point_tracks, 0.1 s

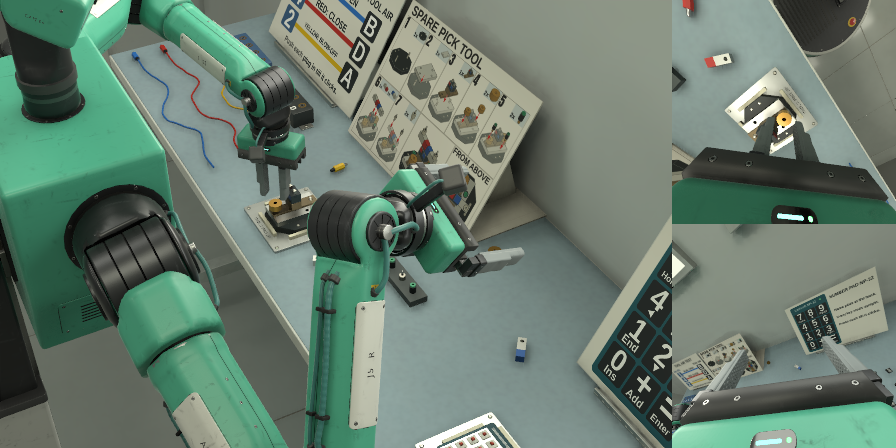R 169 -10 1204, 73 -6 68, 47 78 -42, 110. L -111 -61 1895, 2 77 64, -93 -22 29, 28. Base. Camera 2125, -2 -77 -64
0: (411.1, 220.6, 1.123)
1: (453.2, 171.1, 1.232)
2: (512.9, 258.9, 1.177)
10: (269.6, 134.1, 1.819)
11: (261.3, 186.2, 1.902)
12: (285.8, 191.8, 1.888)
base: (0.000, 0.000, 0.000)

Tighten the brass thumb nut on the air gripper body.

0: (411.0, 220.6, 1.123)
1: (453.1, 171.1, 1.232)
2: (512.9, 258.8, 1.177)
10: (269.6, 134.6, 1.819)
11: (260.3, 190.6, 1.894)
12: (286.9, 187.9, 1.898)
